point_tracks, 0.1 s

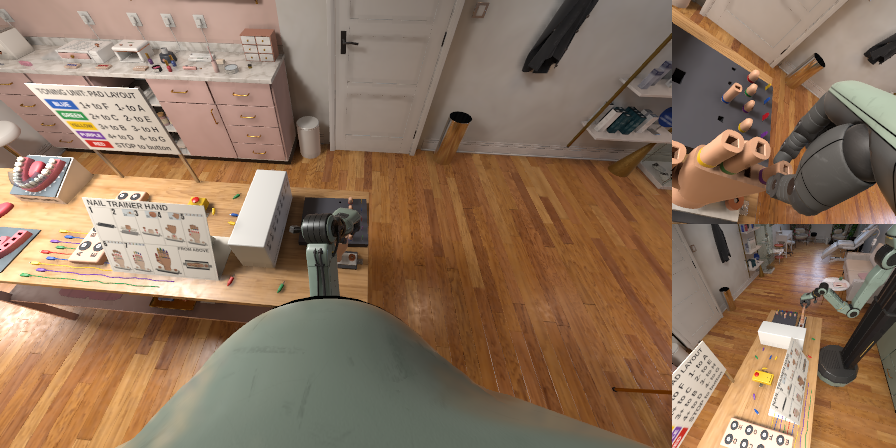R 31 43 814, 17 58 80, 37 -79 49, 1, tips 19 43 148, 22 72 150, 8 55 75, -13 52 67. Base. Head -6 55. Camera 1722, 0 -57 -82
0: (338.4, 214.2, 0.718)
1: (342.9, 238.3, 0.809)
2: (345.1, 233.3, 0.819)
3: (0.019, 0.043, 0.148)
4: (0.022, 0.072, 0.150)
5: (0.008, 0.055, 0.075)
6: (-0.013, 0.052, 0.067)
base: (0.000, 0.000, 0.000)
head: (-0.104, 0.960)

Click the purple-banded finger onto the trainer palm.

0: (338.5, 214.4, 0.719)
1: (343.1, 238.4, 0.810)
2: (345.2, 233.6, 0.819)
3: (0.019, 0.048, 0.147)
4: (0.023, 0.067, 0.148)
5: (0.008, 0.055, 0.074)
6: (-0.013, 0.052, 0.066)
base: (0.000, 0.000, -0.001)
head: (-0.106, 0.959)
